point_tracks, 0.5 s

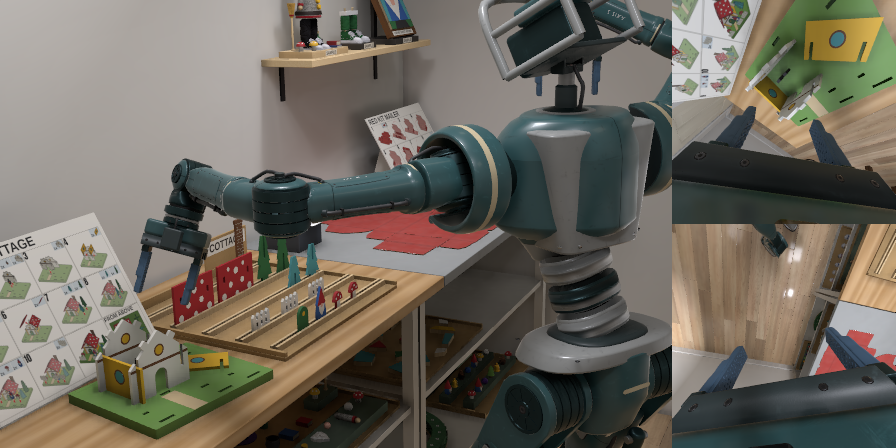R 513 -299 2018, 4 96 27, -100 1 9, 110. L -307 120 1606, -25 97 -5, 97 25 -8, 76. Base. Camera 1510, -3 -97 -26
0: (567.5, 33.7, 1.986)
1: (595.7, 88.0, 2.012)
2: (536.1, 89.5, 2.024)
10: (179.3, 225.5, 1.612)
11: (187.3, 298.0, 1.602)
12: (135.7, 284.1, 1.610)
base: (0.000, 0.000, 0.000)

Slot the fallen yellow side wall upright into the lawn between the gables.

0: (567.6, 33.7, 1.986)
1: (595.7, 87.9, 2.012)
2: (536.2, 89.4, 2.023)
10: (207.2, 234.7, 1.643)
11: (201.2, 305.7, 1.614)
12: (159.9, 286.2, 1.654)
